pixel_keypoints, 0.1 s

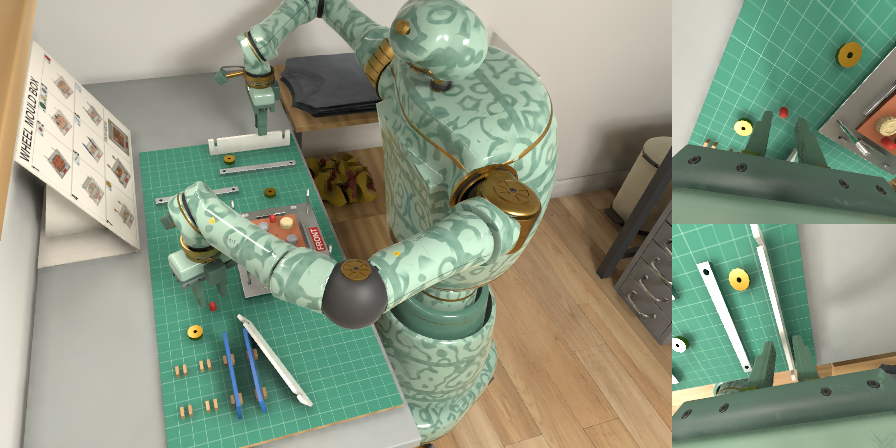R -182 -236 1350, -6 71 70, -30 -68 67, 24. L -226 127 1011, -6 71 71, 80 -39 46, 31. Base. Camera 867, 6 -71 -70

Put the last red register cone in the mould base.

R423288500 L368539503387596502362614502 B500500500
